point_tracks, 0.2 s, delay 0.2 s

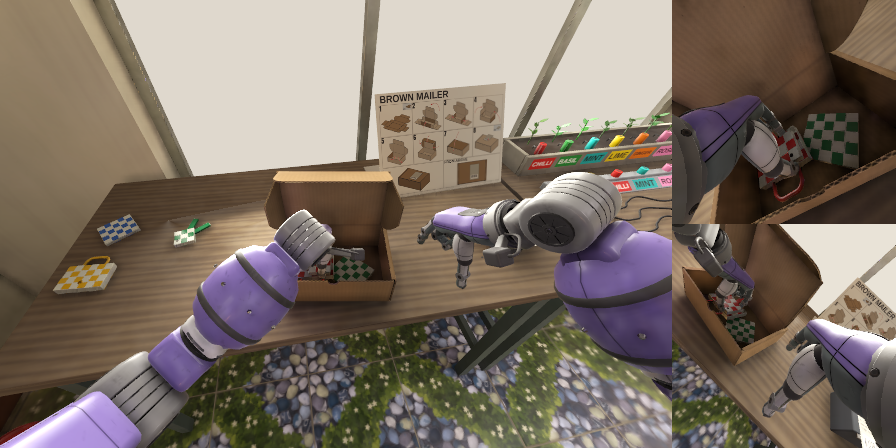R 191 64 487, 0 71 70, -43 -64 64, 64, tips 15 -7 124, 15 101 125, 6 43 74, -10 40 66. L -30 87 607, 0 70 71, -1 71 -70, 30, tips 15 -15 124, 15 -74 125, 6 -45 62, -10 -43 55. Base. Head -1 45. Camera 531, 0 -71 -71
0: (461.3, 208.9, 0.402)
1: (455.8, 275.2, 0.460)
2: (424.3, 242.0, 0.514)
3: (0.015, -0.007, 0.124)
4: (0.015, 0.101, 0.125)
5: (0.006, 0.043, 0.074)
6: (-0.010, 0.040, 0.066)
10: (319.7, 224.2, 0.522)
11: (321.3, 269.9, 0.589)
12: (322.3, 252.3, 0.624)
13: (0.015, -0.015, 0.124)
14: (0.015, -0.074, 0.125)
15: (0.006, -0.045, 0.062)
16: (-0.010, -0.043, 0.055)
base: (0.000, 0.000, 0.000)
head: (-0.010, 0.783)

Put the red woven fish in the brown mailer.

0: (461.3, 209.0, 0.403)
1: (455.8, 275.3, 0.460)
2: (424.3, 242.1, 0.514)
3: (0.015, -0.007, 0.125)
4: (0.015, 0.100, 0.125)
10: (319.7, 225.1, 0.523)
11: (321.2, 271.3, 0.589)
12: (322.3, 252.5, 0.627)
13: (0.015, -0.012, 0.124)
14: (0.015, -0.077, 0.126)
15: (0.006, -0.045, 0.063)
16: (-0.010, -0.043, 0.056)
